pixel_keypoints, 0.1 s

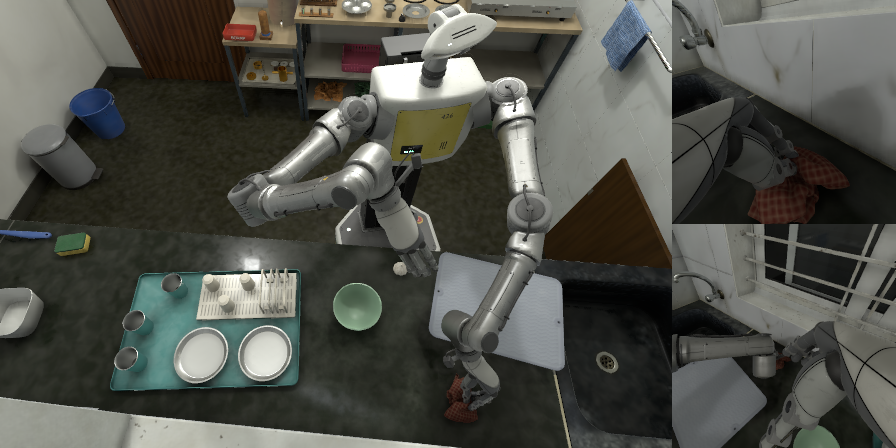R 192 44 813, 46 31 83, 21 87 -44, 104, tips 9 -10 133, 25 112 135, 7 113 135, -11 113 131. L 368 486 989, -18 83 52, -85 -40 34, 0, tips 17 -42 134, 26 -57 136, 4 -53 136, -11 -51 129. Base. Camera 1137, -1 -52 -86

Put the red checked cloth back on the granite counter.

R568503500576492500593565500t500500500i500500500r500500500 L650723500t502477490i497511496m502507495r500502499 B500500500
